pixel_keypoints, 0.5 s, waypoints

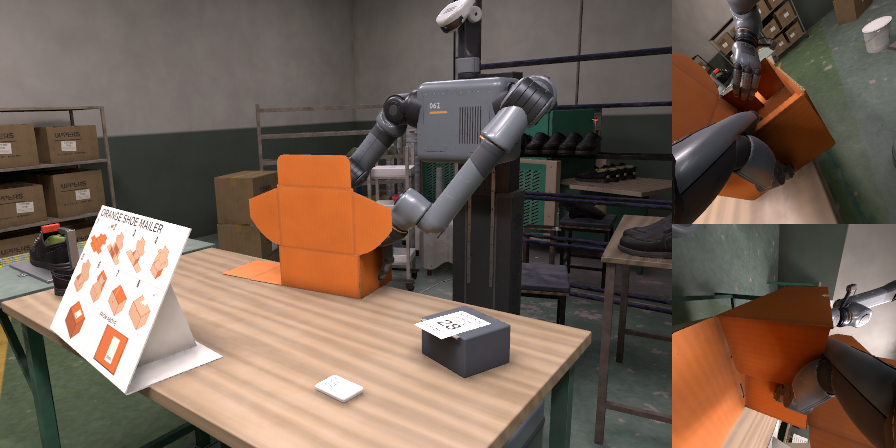R -103 90 1483, -37 74 -57, 88 7 -48, 0, tips 17 38 123, 24 54 124, 6 51 124, -13 49 120. L 108 135 1393, 3 98 21, 84 9 -53, 6, tips 17 -37 122, 25 -59 123, 6 -60 124, -14 -61 120. Base. Camera 1239, -4 -98 -21

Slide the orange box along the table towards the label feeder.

R479500500459547500465548500t501511496i500494498m500494497r500499499 L539521502543587504538585501t501492497i500503500m500501500r500499501 B500500500
